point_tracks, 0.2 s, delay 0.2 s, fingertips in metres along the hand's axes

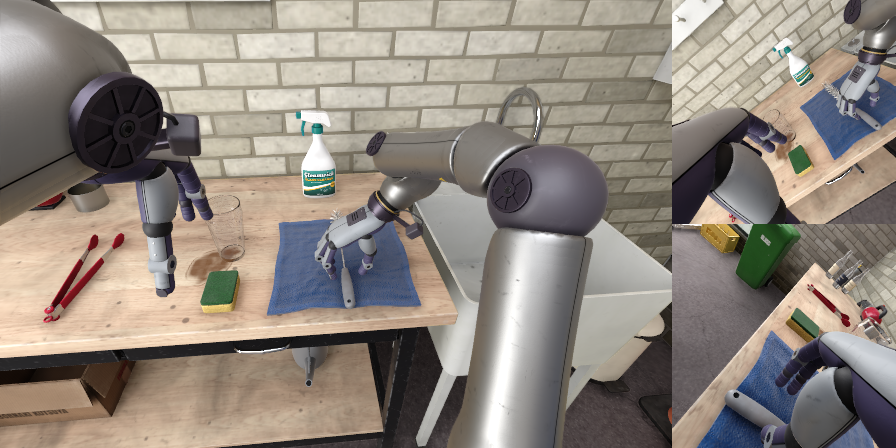R 25 97 709, -1 78 63, -100 5 -7, 46, tips 17 20 137, 25 83 138, 5 83 138, -15 83 134. L -173 20 379, 0 81 58, 9 58 -81, 106, tips 17 12 136, 28 -115 137, 6 -116 138, -18 -116 134. Camera 560, 0 -81 -58
0: (348.6, 224.8, 0.633)
1: (362.2, 268.0, 0.711)
2: (331.1, 269.9, 0.706)
3 thumb: (0.017, 0.020, 0.137)
4 index: (0.025, 0.083, 0.138)
5 middle: (0.005, 0.083, 0.138)
6 ring: (-0.015, 0.083, 0.134)
10: (146.7, 138.6, 0.309)
11: (163.4, 280.7, 0.329)
12: (195.3, 209.9, 0.430)
13 thumb: (0.017, 0.012, 0.136)
14 index: (0.028, -0.115, 0.137)
15 middle: (0.006, -0.116, 0.138)
16 ring: (-0.018, -0.116, 0.134)

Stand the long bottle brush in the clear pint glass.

0: (348.5, 225.0, 0.636)
1: (362.2, 268.1, 0.714)
2: (331.0, 270.1, 0.709)
4 index: (0.025, 0.082, 0.138)
10: (146.7, 138.6, 0.309)
11: (163.3, 280.7, 0.329)
12: (195.3, 210.0, 0.430)
